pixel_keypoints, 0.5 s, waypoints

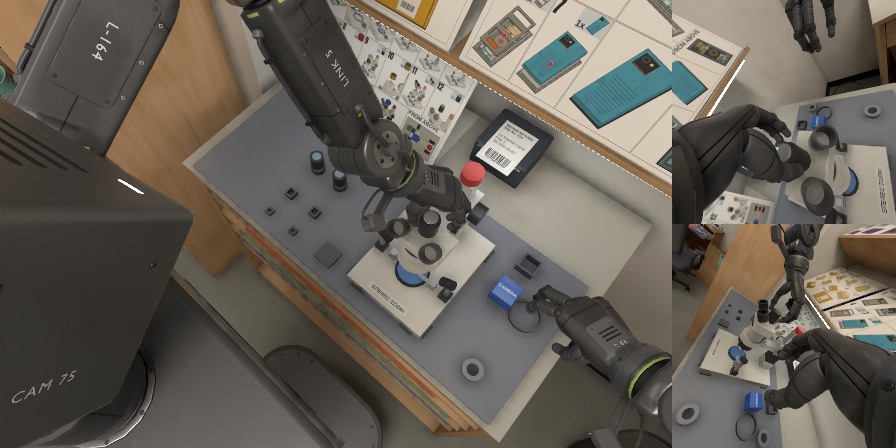R 276 135 600, -7 19 98, -42 -89 15, 45, tips 12 11 104, 20 68 105, 5 68 105, -8 34 55, -18 33 50. L 146 -5 685, 8 42 90, -100 2 8, 39, tips 13 -13 105, 20 -64 106, 5 -65 106, -8 -34 53, -18 -33 47. Base. Camera 883, -5 -42 -91

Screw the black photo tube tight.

R767655500720683501697620500t500499500m500500500r500500499l501500499 L602434505585515489599470522t500498500i500500500m500500500r500500503l500500501 B500500500
